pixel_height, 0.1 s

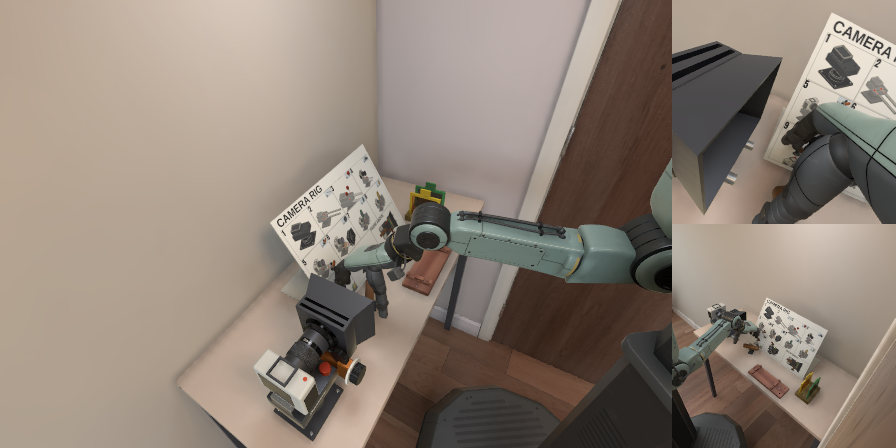R -1 608 467, -12 98 -18, -80 1 60, 103, tips 21 -6 149, 27 114 152, 6 118 150, -16 119 146. Base. Camera 704, -6 63 77, 100 10 0

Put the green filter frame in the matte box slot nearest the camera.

R360296095501500499502t499500500i500507498m500500500r500500500 B500500500
